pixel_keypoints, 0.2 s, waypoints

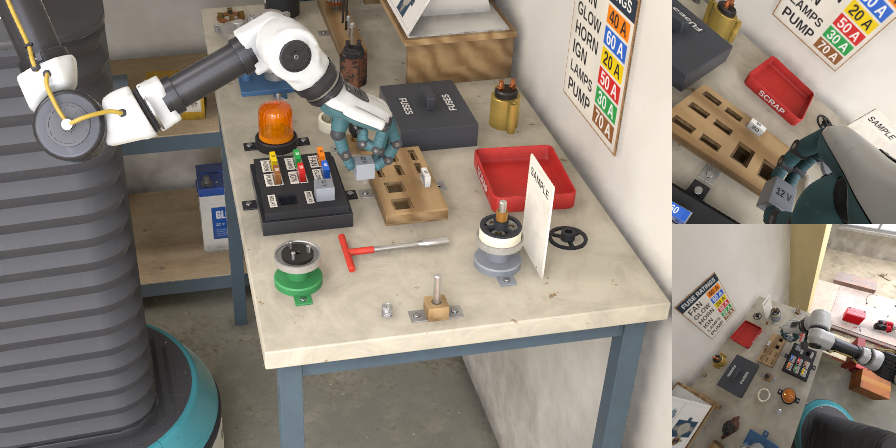R 40 -94 1548, 2 83 56, 98 -12 14, 23, tips 15 28 124, 23 66 125, 6 67 125, -9 41 58, -21 41 52. Base. Camera 895, -1 -83 -56

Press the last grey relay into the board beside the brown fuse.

R484296498476406499495404498t501510497i500494498m500496498r500500500l500501499 B500500500
